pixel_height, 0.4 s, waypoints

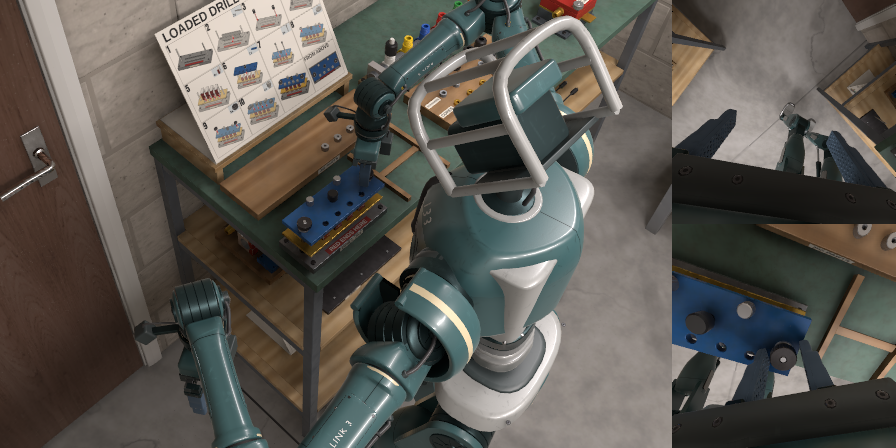R 111 1177 1046, 0 100 -1, 20 1 98, 38. L -154 1100 544, 0 100 0, 19 0 98, 110. Base. Camera 1286, 3 79 61, 100 -4 0

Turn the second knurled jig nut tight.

R365171109500451500500 L211372186 B500500500
